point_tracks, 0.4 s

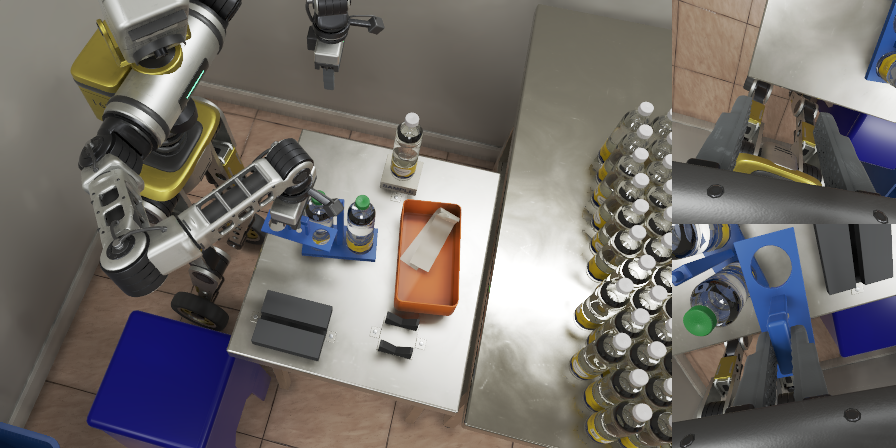R -74 -12 1231, 0 42 91, -32 86 -40, 13. L -9 -311 1326, 0 43 90, -16 89 -42, 50. Base. Camera 1393, 0 -43 -90
0: (292.1, 187.2, 1.122)
1: (299.0, 209.6, 1.237)
2: (293.1, 224.3, 1.224)
10: (330.3, 30.7, 1.218)
11: (327.8, 85.2, 1.311)
12: (333.5, 58.0, 1.341)
base: (0.000, 0.000, 0.000)

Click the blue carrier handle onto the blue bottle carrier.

0: (318.7, 161.1, 1.118)
1: (321.3, 188.6, 1.231)
2: (319.1, 198.0, 1.222)
10: (330.5, 30.7, 1.217)
11: (327.9, 85.1, 1.311)
12: (333.7, 57.9, 1.341)
